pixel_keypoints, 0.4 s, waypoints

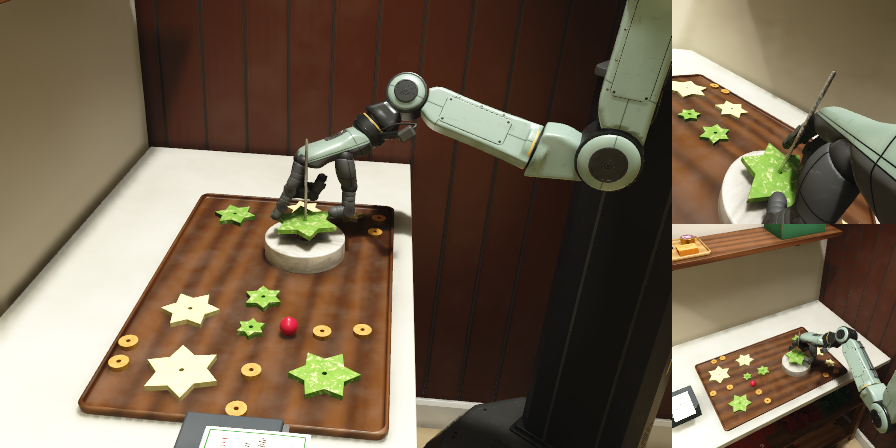R -41 -15 1180, -21 96 20, -97 -17 -18, 45, tips 22 22 129, 27 118 151, 8 52 89, -13 48 80. Base. Camera 624, 4 -88 -47

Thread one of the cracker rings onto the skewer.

R489377496495483497456474496t500501500i500507498m500500500r500500500 B500500501
